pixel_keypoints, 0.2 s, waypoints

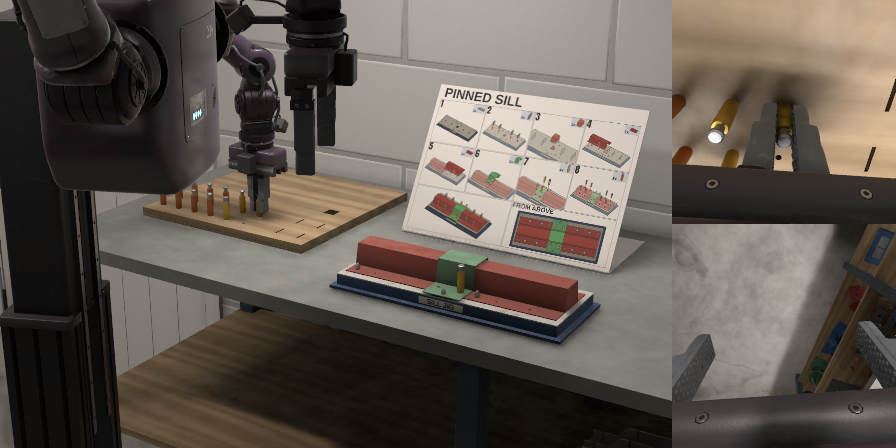R -22 -85 1271, 0 94 33, 18 -33 93, 110. L -152 -37 2216, 1 94 34, 83 18 -53, 11. Base. Camera 746, -1 -94 -33

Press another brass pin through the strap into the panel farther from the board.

R478230500468411500490365500 L421376498427464500419462497 B500500500
